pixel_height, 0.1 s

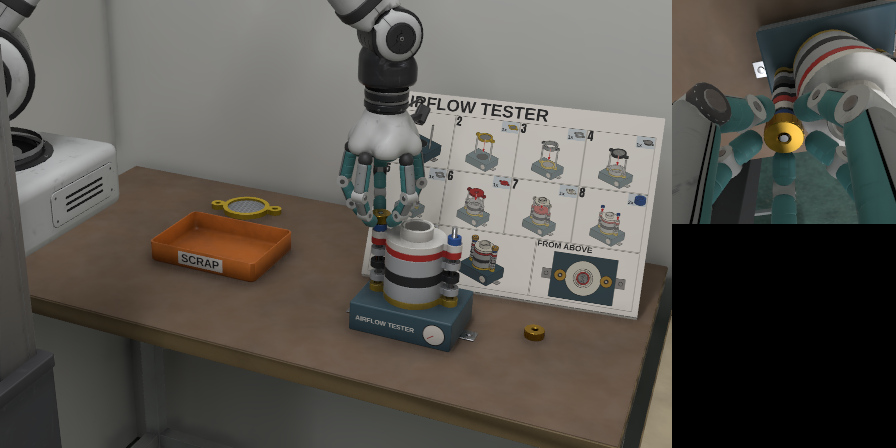R 75 525 1232, 0 100 0, 2 0 -100, 33, tips 0 -24 146, 24 -8 147, 14 20 146, -14 20 146, -23 -8 147. Camera 690, 1 40 91, 100 -2 0

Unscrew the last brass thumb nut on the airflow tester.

R380210166501554500501t500500500i499501500m500500500r500500500l500500500
